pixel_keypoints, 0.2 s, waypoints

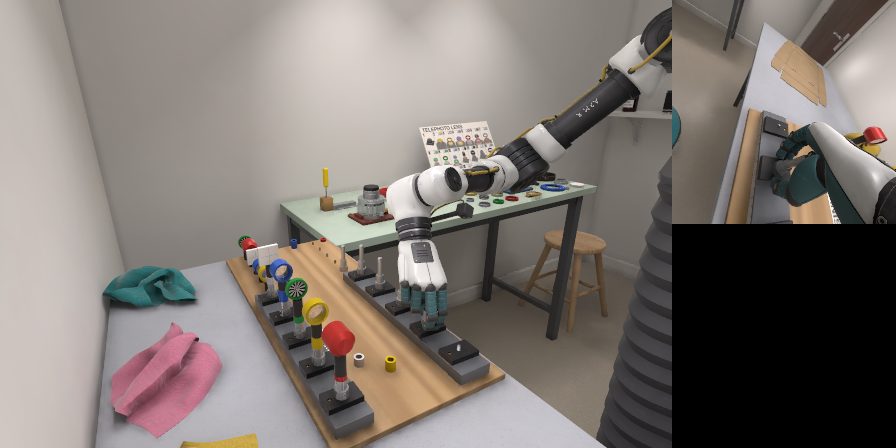R 166 167 698, 3 94 34, 6 34 -94, 27, tips 15 26 124, 23 68 125, 6 68 125, -10 40 66, -21 39 59. Base. Camera 459, -4 -94 -34

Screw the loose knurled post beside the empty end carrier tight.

R593546501581625499600646500t500500500i500500500m500500500r500500500l500499501 B500500500
